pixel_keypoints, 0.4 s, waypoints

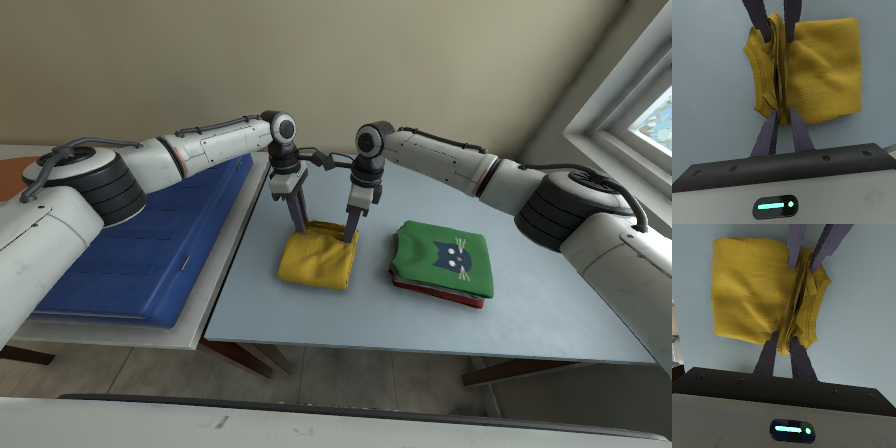R 34 26 602, -17 73 66, 17 -64 75, 22. L -95 0 625, 11 77 63, -18 63 -75, 22. Base. Head 3 50. Camera 1315, 0 -64 -77

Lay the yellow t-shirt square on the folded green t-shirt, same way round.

R522448500512514494515492513 L457433495462500491469479510 B500500500 E500499
